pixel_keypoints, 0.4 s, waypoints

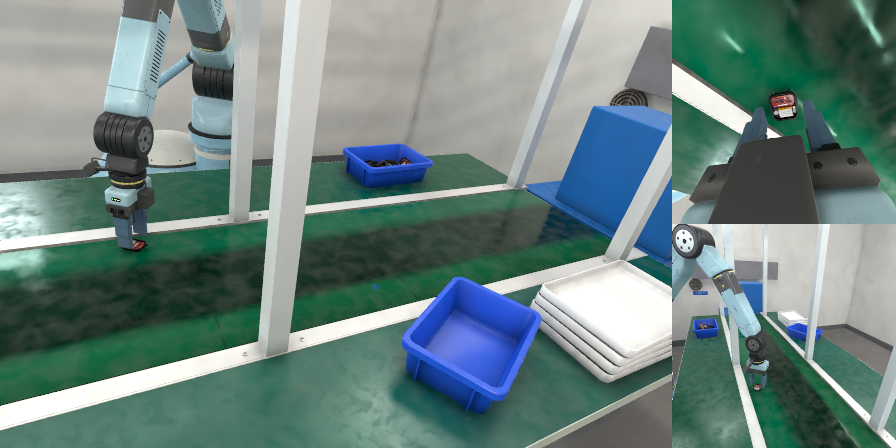R -434 23 987, -14 86 49, -14 47 -87, 50. Camera 591, 14 -86 -49

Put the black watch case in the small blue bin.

R292452512304515509288538515
